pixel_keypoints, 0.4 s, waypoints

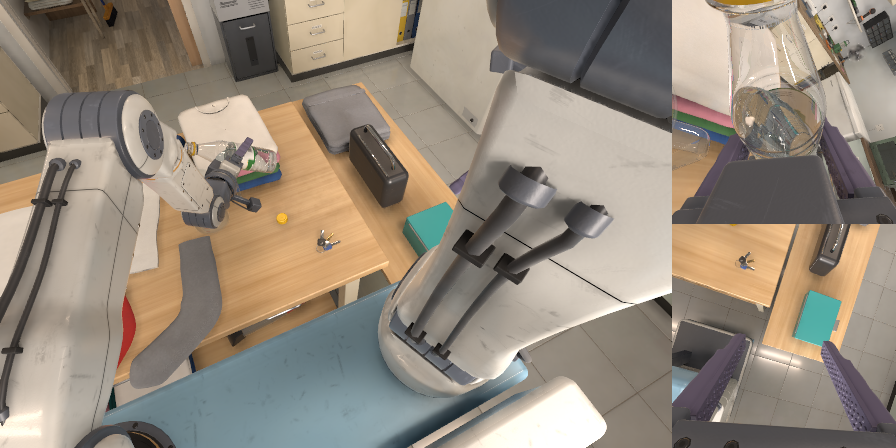R 210 -79 501, -15 25 96, 79 -55 27, 80. L -229 -175 849, 10 -61 79, 51 -65 -56, 59. Camera 1661, 0 -55 -83

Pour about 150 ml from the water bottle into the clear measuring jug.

R700354499 L394435516414374501408408506
